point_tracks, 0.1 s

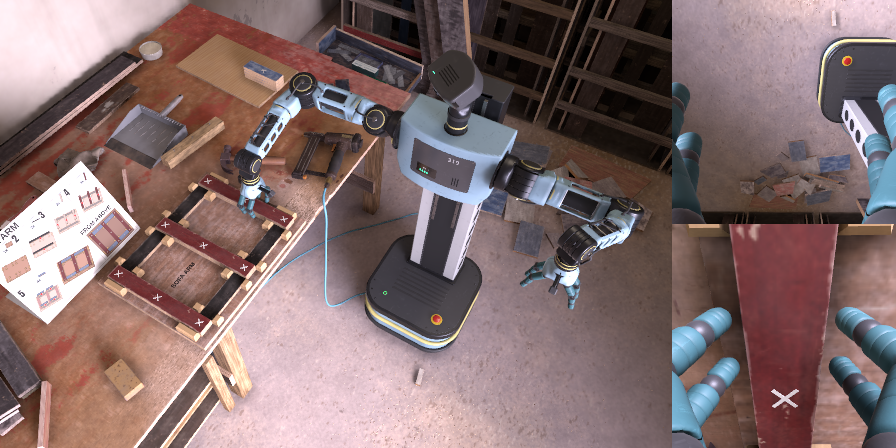R -278 -66 1948, -1 59 81, -52 69 -50, 63, tips 19 -40 131, 19 39 131, -19 40 131, -19 -40 131. L 577 175 1521, 1 59 81, -85 -42 31, 112, tips 19 66 131, 19 -66 131, -19 -66 131, -19 66 131. Base. Camera 2382, -1 -59 -81
0: (250.5, 181.4, 1.850)
1: (261.6, 195.8, 1.968)
2: (247.3, 212.0, 1.927)
3: (0.019, -0.040, 0.131)
4: (0.019, 0.039, 0.131)
5: (-0.019, 0.040, 0.131)
6: (-0.019, -0.040, 0.131)
10: (562.8, 264.3, 1.424)
11: (525.3, 276.8, 1.541)
12: (572.7, 298.9, 1.500)
13: (0.019, 0.066, 0.131)
14: (0.019, -0.066, 0.131)
15: (-0.019, -0.066, 0.131)
16: (-0.019, 0.066, 0.131)
base: (0.000, 0.000, 0.000)

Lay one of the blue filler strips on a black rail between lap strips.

0: (249.9, 178.2, 1.837)
1: (261.0, 192.9, 1.956)
2: (246.7, 209.1, 1.914)
4: (0.019, 0.040, 0.131)
5: (-0.019, 0.039, 0.131)
10: (562.9, 264.3, 1.424)
11: (525.4, 276.8, 1.541)
12: (572.8, 298.8, 1.500)
